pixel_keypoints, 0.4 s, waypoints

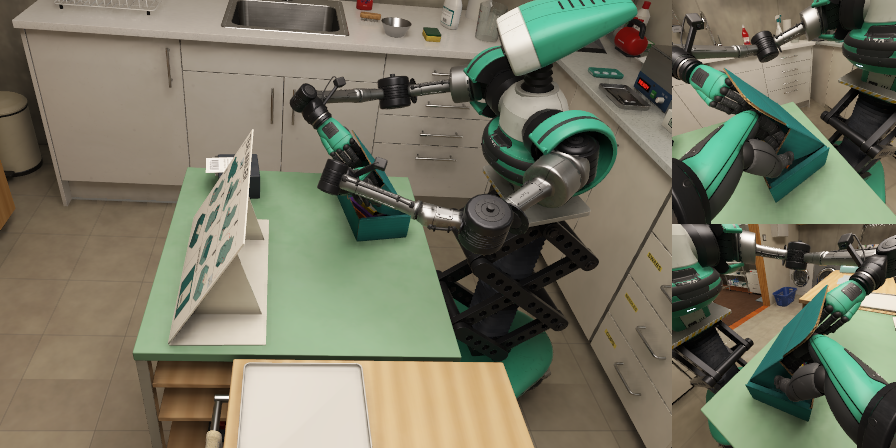R 68 -180 1511, 57 56 60, 31 53 -79, 0, tips 16 39 124, 20 52 124, 4 53 124, -12 52 121, -28 53 109. L 102 -58 1375, 47 62 62, -4 72 -69, 0, tips 17 -40 123, 21 -54 124, 3 -50 125, -13 -49 121, -28 -51 109. Base. Camera 1683, 9 -80 -60

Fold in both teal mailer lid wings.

R494364504520403502522407502t503516494i500493497m500498499r501497498l500500500 L513423506537476503537464507t500484494i499505498m502509495r500499500l500499500 B500500500
